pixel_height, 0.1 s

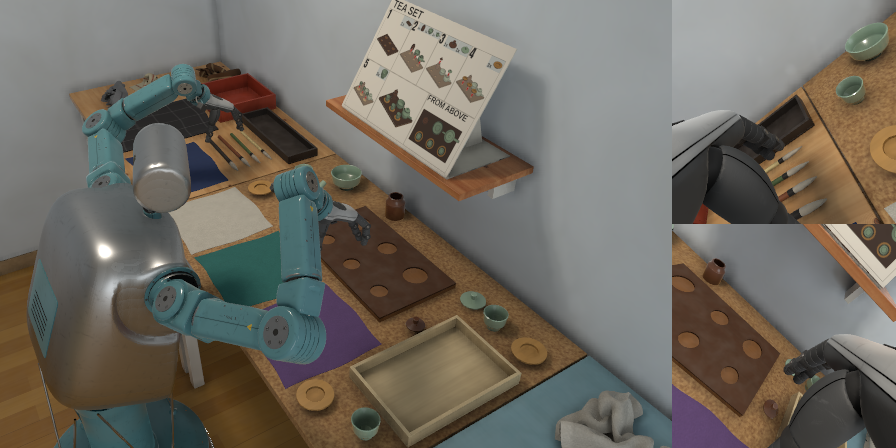R 13 848 1087, 0 100 0, 85 0 53, 96, tips 15 -12 123, 21 106 124, 4 106 125. L -331 926 1744, 0 100 0, -74 0 -67, 96, tips 15 12 123, 21 -106 124, 4 -106 125. Base. Camera 1098, 1 59 81, 100 -1 0

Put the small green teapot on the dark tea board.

R337245250 L223132172 B506494501
